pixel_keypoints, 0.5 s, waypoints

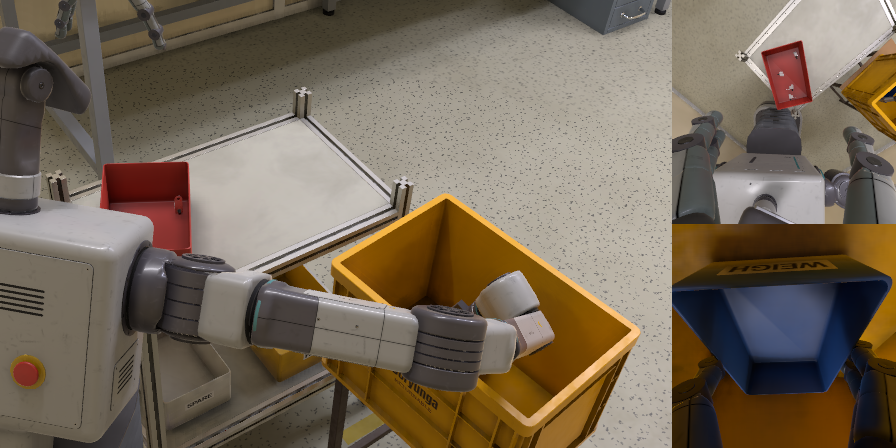R 197 232 1719, -40 46 79, -61 51 -61, 115, tips 0 -67 146, 12 65 147, -12 65 148. L -339 -287 1373, -8 73 68, 98 17 -7, 126, tips 0 75 145, 12 -74 147, -12 -74 147. Camera 1879, 7 -73 -68

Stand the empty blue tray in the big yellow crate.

R636648501620656498585712504t500520503i500480503m500483503 L268121500
